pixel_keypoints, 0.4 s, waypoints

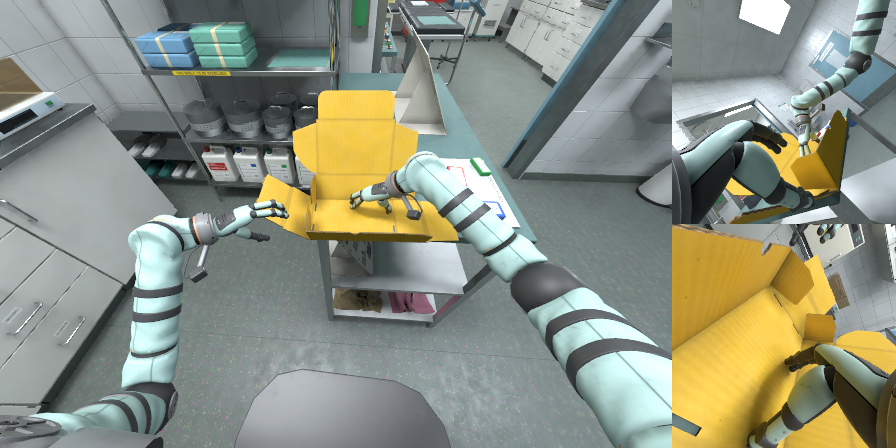R 98 -44 639, 6 40 91, -97 -18 14, 81, tips 13 -11 102, 18 91 103, 3 90 106. L -137 5 496, 65 19 74, -62 69 37, 63, tips 13 -1 105, 18 -77 105, 4 -77 105. Base. Camera 1344, -2 -63 -78

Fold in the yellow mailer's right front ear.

R539433470551474476519466473t500514503i500491502m500490500 L390474474428519489456476491t500510499i500491500m500490500 B500500500
